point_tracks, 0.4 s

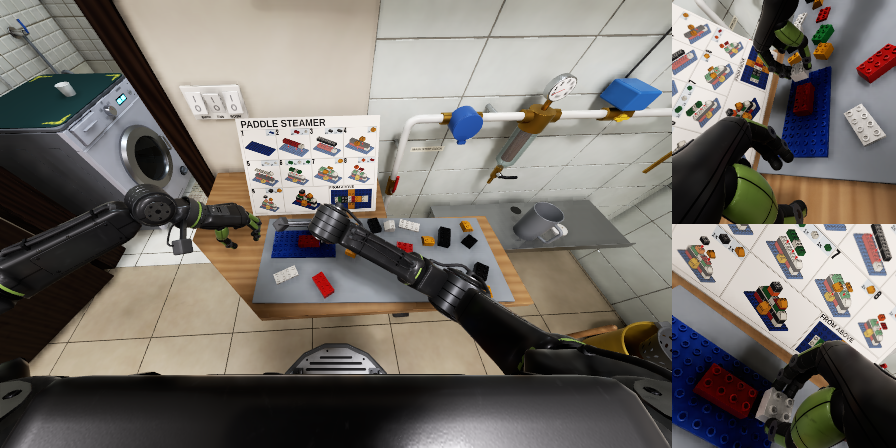R -30 27 653, 0 58 82, -2 -82 58, 25, tips 15 26 124, 24 66 125, 7 67 125, -10 42 56, -22 42 51. L -245 42 597, -1 58 81, -83 44 -33, 41, tips 15 -19 124, 24 -75 125, 6 -75 125, -10 -40 66, -21 -39 59. Base. Head 0 54. Camera 609, 0 -59 -81
0: (322.9, 206.0, 0.556)
1: (324.7, 239.1, 0.640)
2: (324.8, 226.0, 0.667)
3: (0.015, 0.026, 0.124)
4: (0.024, 0.066, 0.125)
5: (0.007, 0.067, 0.125)
6: (-0.010, 0.042, 0.056)
7: (-0.022, 0.042, 0.051)
10: (225.6, 210.6, 0.499)
11: (231.9, 244.3, 0.587)
12: (254.0, 233.6, 0.607)
13: (0.015, -0.019, 0.124)
14: (0.024, -0.075, 0.125)
15: (0.006, -0.075, 0.125)
16: (-0.010, -0.040, 0.066)
17: (-0.021, -0.039, 0.059)
base: (0.000, 0.000, 0.000)
head: (-0.001, 0.941)

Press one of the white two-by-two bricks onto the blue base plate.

0: (323.0, 208.7, 0.564)
1: (324.3, 238.8, 0.653)
2: (324.8, 230.0, 0.671)
3: (0.019, 0.059, 0.111)
4: (0.022, 0.048, 0.119)
5: (0.005, 0.050, 0.118)
6: (-0.010, 0.042, 0.057)
7: (-0.021, 0.042, 0.051)
10: (225.8, 210.6, 0.499)
11: (232.0, 244.2, 0.587)
12: (254.0, 233.6, 0.607)
16: (-0.010, -0.041, 0.066)
